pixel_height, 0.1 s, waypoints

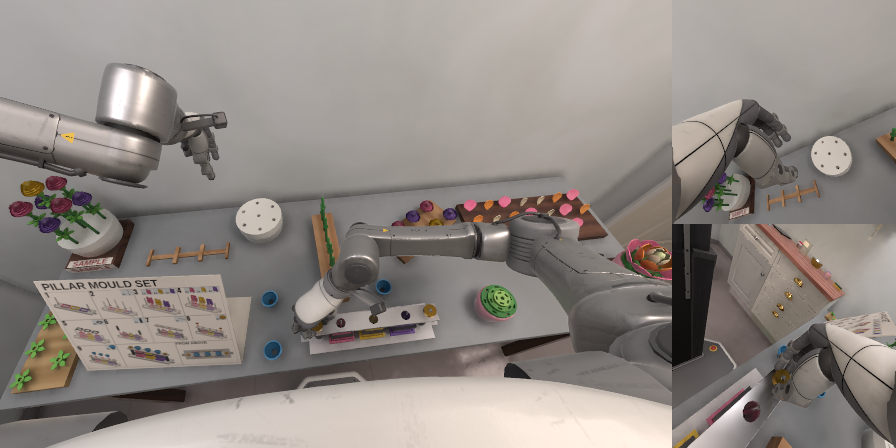R -44 672 170, 0 100 0, -88 0 -48, 21, tips 15 31 135, 26 66 135, 7 71 136, -11 47 60. L -265 404 432, 0 100 0, 28 1 -96, 40, tips 14 -23 134, 25 -79 136, 6 -79 135, -11 -43 71. Base. Head -6 55. Camera 786, 0 82 57, 100 0 0

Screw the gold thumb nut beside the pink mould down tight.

R316323114501501500501t500500500i500500499m499500500r500499500 L210163382500502500501t500500500i500499500r500500500 B500500500 E503500
